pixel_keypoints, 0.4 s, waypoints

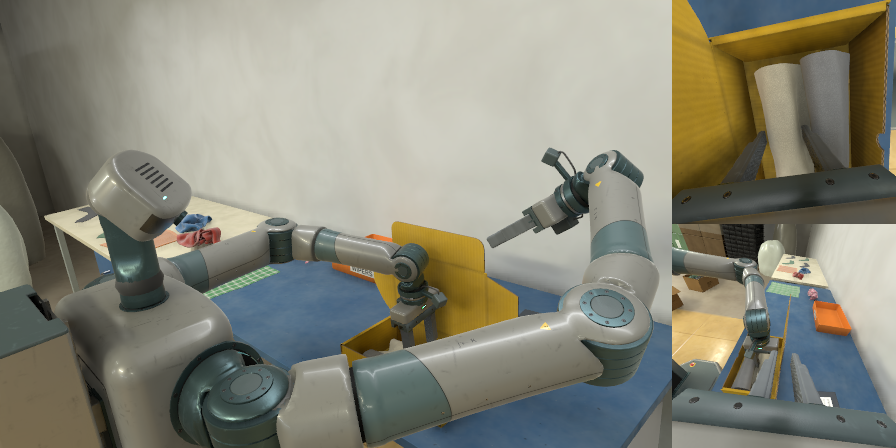R 336 29 1057, -49 41 77, 73 -28 62, 25. L 209 321 1236, 18 91 37, -72 38 -58, 65. Base. Camera 751, -11 -95 -31

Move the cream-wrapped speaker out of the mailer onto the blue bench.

R707482500655524500667514500 L580644505575721505597692505 B500500500
